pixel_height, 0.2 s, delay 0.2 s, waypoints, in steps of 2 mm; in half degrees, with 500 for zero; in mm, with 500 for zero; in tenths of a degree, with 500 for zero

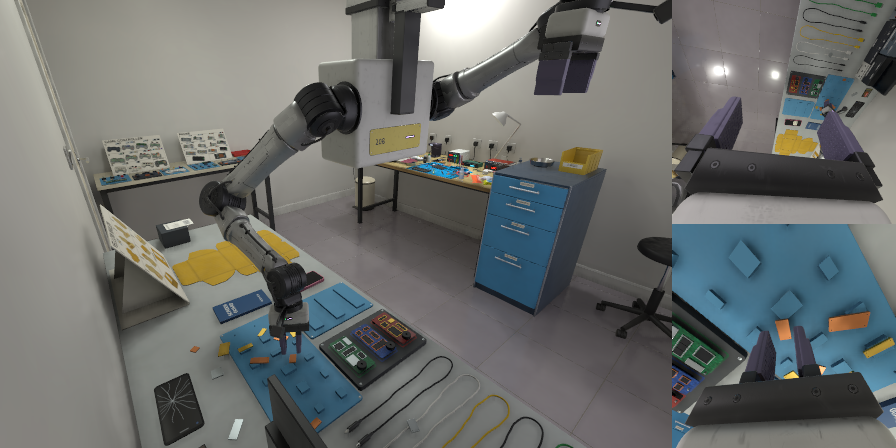R -125 601 613, 2 97 -22, -100 0 -9, 25. L 379 14 583, 0 100 0, -80 0 -59, 94. Base. Camera 1449, -1 40 91, 100 2 0

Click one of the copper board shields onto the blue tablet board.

R291348419500500500501 L562086717
